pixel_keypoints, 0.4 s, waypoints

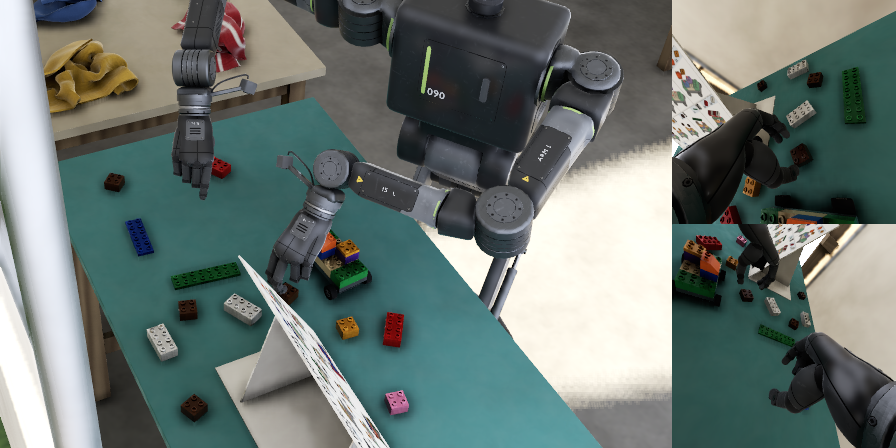R -256 -78 1846, -8 72 69, 9 69 -72, 28, tips 15 17 124, 15 76 125, 6 44 74, -10 40 66, -21 39 59. L -85 93 1747, -8 72 69, 57 -53 62, 44, tips 15 -17 124, 23 -76 125, 6 -76 125, -10 -40 66, -22 -39 60. Base. Camera 1341, 8 -72 -69

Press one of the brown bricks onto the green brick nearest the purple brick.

R366366500t500500500i500500500m500500500r500500499l500500499 L454529517460583515441611517t500500500i500500500m500500500r500500499l500500501 B500500500
